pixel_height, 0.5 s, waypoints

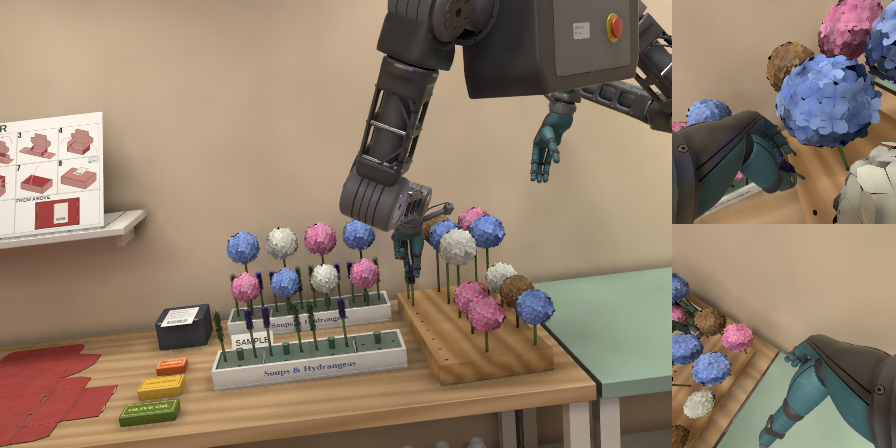R 487 277 1638, -19 84 -52, -20 48 85, 96, tips 15 -12 123, 21 106 124, 4 106 125, -13 107 122. L 138 477 1566, 1 100 0, 16 -1 -99, 28, tips 15 -25 125, 24 -68 125, 7 -68 125, -10 -41 66. Base. Camera 617, -2 21 98, 99 11 0

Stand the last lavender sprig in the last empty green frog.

R545168339501500500500 L413269138500500500488t500493500i499506500m500505500r500500499 B500500500
